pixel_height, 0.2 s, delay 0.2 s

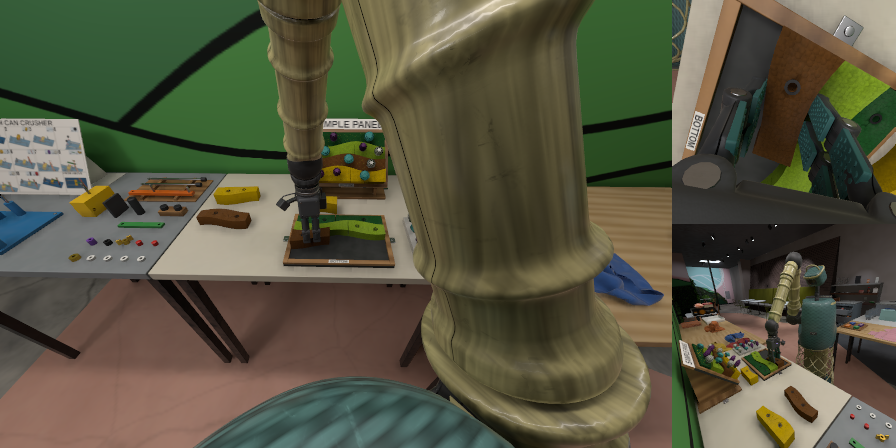R -77 471 508, -1 100 0, -15 0 99, 42. Base. Head -28 41. Camera 535, 0 66 76, 100 0 0

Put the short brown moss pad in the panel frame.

R310232057500500500489 E500500
